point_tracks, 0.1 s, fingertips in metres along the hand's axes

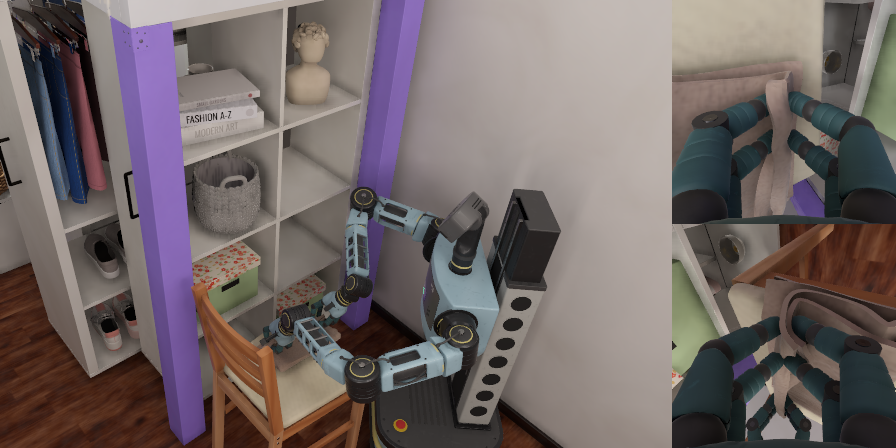R -61 316 1955, -60 55 58, 55 81 -21, 3, tips 18 -7 130, 19 12 130, -19 7 132, -19 -8 132. L -199 374 1864, -38 47 79, -55 -81 22, 1, tips 20 8 128, 19 -9 130, -19 -9 129, -19 7 129. Camera 1955, 9 -79 -61
0: (338.4, 300.2, 1.885)
1: (314.9, 314.3, 1.957)
2: (318.5, 320.1, 1.952)
3 thumb: (0.018, -0.007, 0.130)
4 index: (0.019, 0.012, 0.130)
5 middle: (-0.019, 0.007, 0.132)
6 ring: (-0.019, -0.008, 0.132)
10: (284.6, 327.7, 1.769)
11: (271.1, 337.3, 1.866)
12: (274.5, 342.8, 1.862)
13 thumb: (0.020, 0.008, 0.128)
14 index: (0.019, -0.009, 0.130)
15 middle: (-0.019, -0.009, 0.129)
16 ring: (-0.019, 0.007, 0.129)

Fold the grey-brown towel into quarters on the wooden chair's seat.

0: (337.1, 300.7, 1.893)
1: (314.1, 315.3, 1.964)
2: (317.3, 320.3, 1.960)
3 thumb: (0.019, 0.002, 0.125)
4 index: (0.019, -0.002, 0.124)
5 middle: (-0.019, -0.011, 0.122)
6 ring: (-0.019, 0.011, 0.122)
10: (283.3, 328.5, 1.776)
11: (269.9, 338.1, 1.874)
12: (273.2, 343.4, 1.869)
13 thumb: (0.019, -0.010, 0.118)
14 index: (0.019, 0.023, 0.108)
15 middle: (-0.019, 0.021, 0.109)
16 ring: (-0.019, -0.022, 0.109)
